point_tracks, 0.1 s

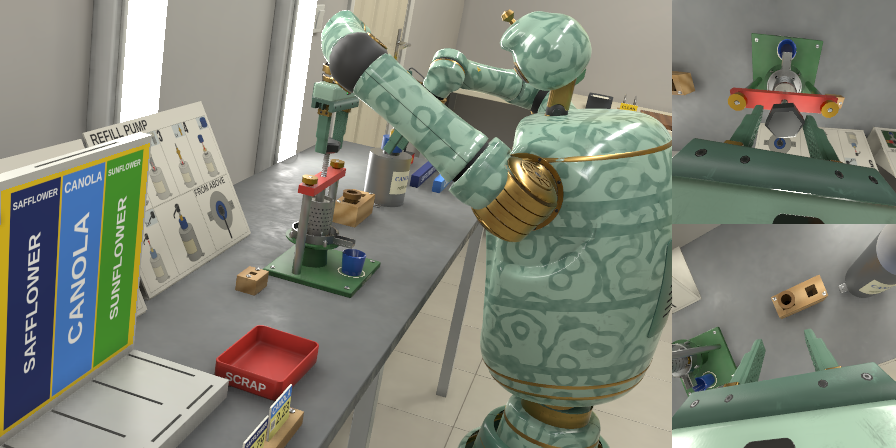R 136 -177 1921, -50 73 47, 50 -21 84, 56. L -13 -154 1647, -15 94 31, -45 22 -86, 57. Base. Camera 639, 15 -94 -32
0: (424.4, 102.1, 1.864)
1: (387.7, 146.6, 1.889)
2: (402.6, 142.3, 1.953)
10: (337.9, 81.9, 1.609)
11: (319.0, 146.1, 1.614)
12: (337.3, 140.7, 1.680)
base: (0.000, 0.000, 0.000)

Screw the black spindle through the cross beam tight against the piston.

0: (424.3, 102.0, 1.863)
1: (387.6, 146.6, 1.889)
2: (402.5, 142.2, 1.952)
10: (337.3, 82.2, 1.609)
11: (327.8, 148.4, 1.611)
12: (328.0, 139.2, 1.683)
